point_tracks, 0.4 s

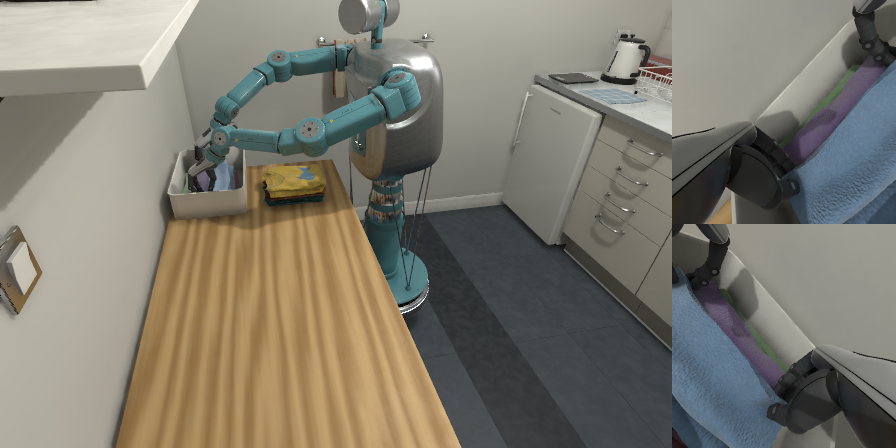R -483 -234 1597, 4 82 57, -93 24 -27, 13, tips 15 33 124, 21 60 126, 4 62 126. L -443 -110 1414, 4 83 56, 99 -8 5, 12, tips 14 -34 123, 21 -60 126, 4 -62 126. Base. Camera 772, 0 -83 -56
0: (202.3, 132.7, 1.528)
1: (213.6, 161.3, 1.601)
2: (204.9, 163.0, 1.592)
3: (0.015, 0.033, 0.124)
4: (0.021, 0.060, 0.126)
5: (0.004, 0.062, 0.126)
10: (196.9, 158.5, 1.346)
11: (209.6, 190.4, 1.415)
12: (200.2, 191.1, 1.413)
13: (0.014, -0.034, 0.123)
14: (0.021, -0.060, 0.126)
15: (0.004, -0.062, 0.126)
base: (0.000, 0.000, 0.000)

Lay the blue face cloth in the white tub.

0: (201.8, 130.9, 1.524)
1: (215.9, 159.4, 1.602)
2: (199.0, 162.0, 1.583)
3: (0.015, 0.017, 0.124)
4: (0.021, 0.077, 0.125)
5: (0.004, 0.076, 0.125)
10: (196.1, 156.9, 1.342)
11: (212.2, 188.9, 1.412)
12: (193.3, 189.7, 1.407)
13: (0.015, -0.018, 0.124)
14: (0.021, -0.075, 0.125)
15: (0.004, -0.076, 0.125)
